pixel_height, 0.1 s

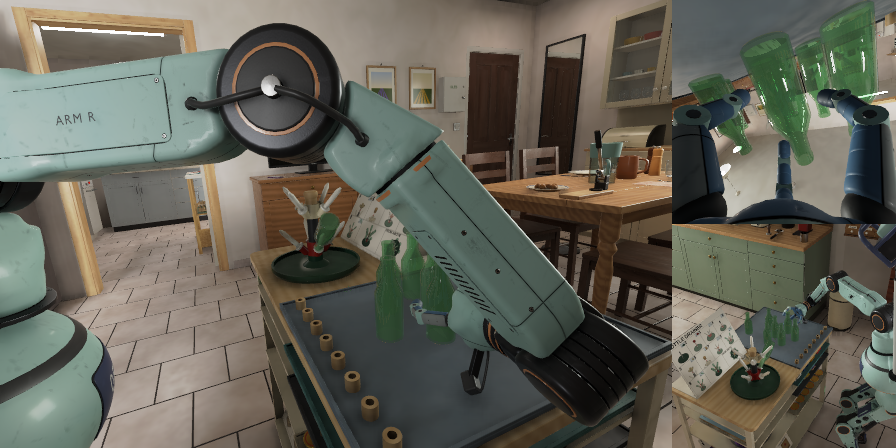R 170 255 497, -14 21 97, -66 -75 7, 84, tips 0 -51 147, 43 25 147, -43 25 147. Base. Camera 344, -1 23 97, 100 6 0

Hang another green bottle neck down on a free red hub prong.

R446295089500500500491t500505500i496498500m504497500
